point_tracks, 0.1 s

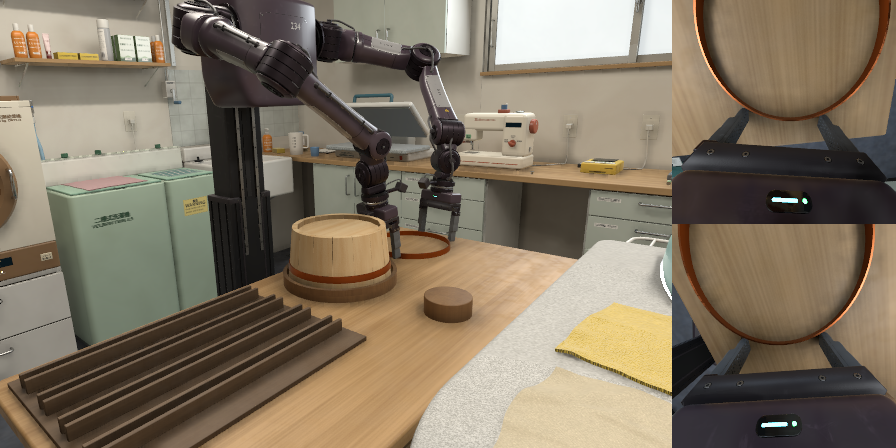R 119 64 1231, 15 93 34, 60 19 -78, 101. L 288 26 1353, -8 98 17, -61 -19 77, 101. Base. Camera 401, -3 -97 -26
0: (375.0, 204.1, 1.191)
1: (365.5, 242.3, 1.278)
2: (396.6, 252.8, 1.184)
10: (440.4, 190.5, 1.332)
11: (419.5, 227.9, 1.399)
12: (452.0, 236.4, 1.306)
base: (0.000, 0.000, 0.000)

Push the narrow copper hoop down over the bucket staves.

0: (376.2, 203.7, 1.193)
1: (367.1, 241.7, 1.281)
2: (398.1, 252.1, 1.188)
10: (439.3, 190.8, 1.329)
11: (418.2, 228.1, 1.396)
12: (450.3, 236.9, 1.303)
